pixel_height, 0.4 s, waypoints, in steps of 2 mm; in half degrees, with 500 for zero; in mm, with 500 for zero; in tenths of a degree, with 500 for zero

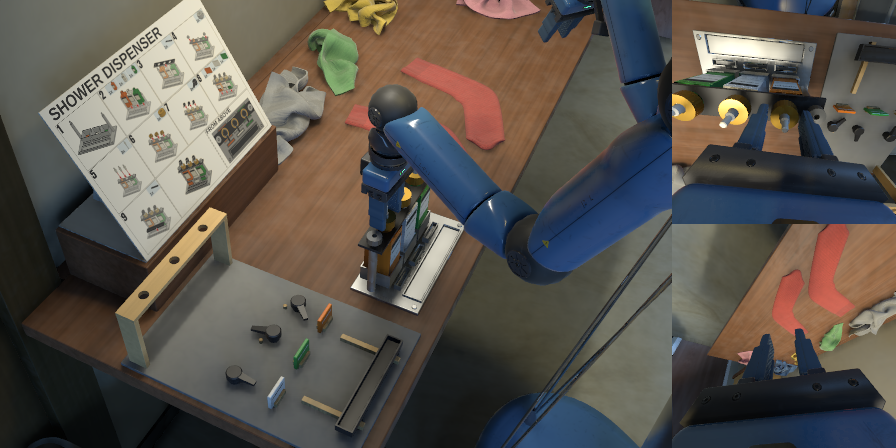R 425 789 1313, -17 90 39, -92 0 -40, 32. L 96 947 973, 1 100 0, -53 0 -85, 44. Base. Camera 1910, 1 71 71, 100 -1 0

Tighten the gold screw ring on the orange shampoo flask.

R553030560 L384213481500395500500 B500500500
